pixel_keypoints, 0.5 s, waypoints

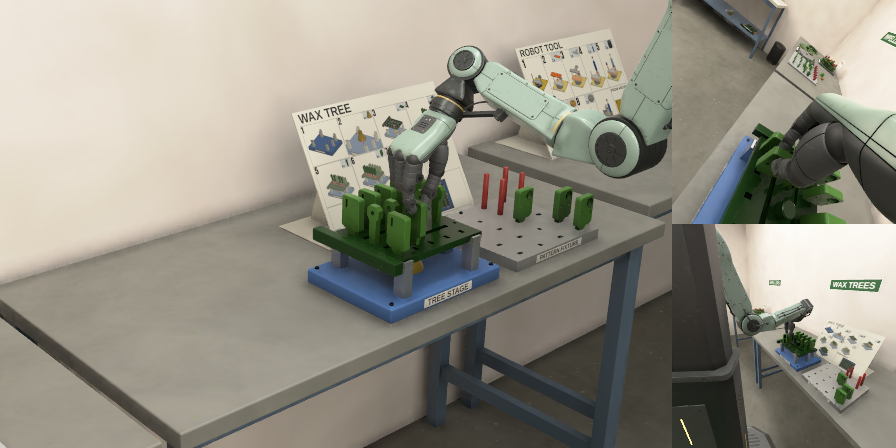R 147 -38 1934, -6 94 34, -77 17 -61, 2, tips 20 42 148, 22 71 150, 8 54 75, -13 52 68. Base. Camera 863, 2 -92 -38

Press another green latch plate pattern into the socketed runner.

R588382502583475501577478503t502509497i501491497m500499501r500499500 B500500500
